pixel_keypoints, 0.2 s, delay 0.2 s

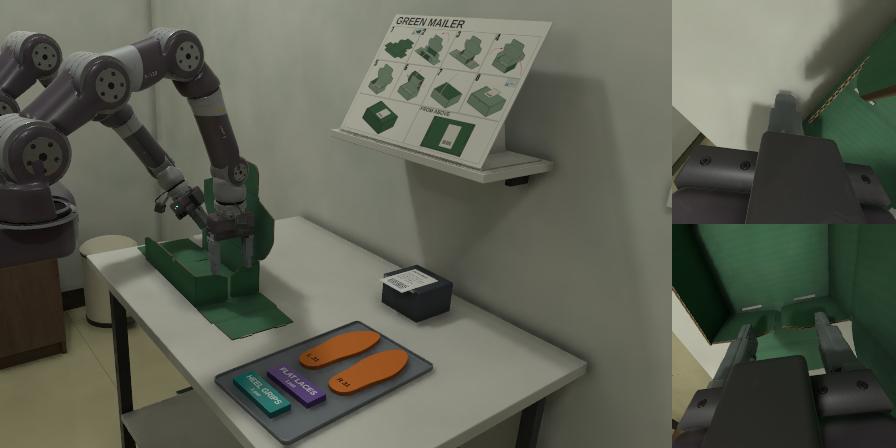R -238 93 1337, -4 94 33, 81 -16 56, 68. L -351 18 1647, 57 80 19, -35 45 -82, 0. Base. Camera 632, 5 -94 -33

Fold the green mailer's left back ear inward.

R395491503375571500413560504 L331466467357521468361516468 B500500500
